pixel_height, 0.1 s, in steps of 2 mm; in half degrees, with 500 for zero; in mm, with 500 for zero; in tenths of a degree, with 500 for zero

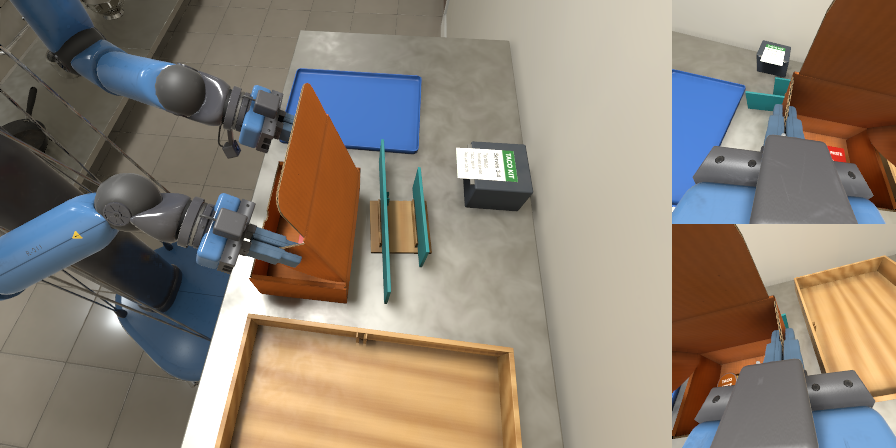R -82 476 202, 89 42 -16, -19 1 -98, 7. L -53 477 421, 90 42 -9, -9 -1 -100, 6. Base. Camera 1511, -3 88 47, 100 4 0

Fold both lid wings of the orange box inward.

R285255511500505484497 L309141511496496485497 B500500500
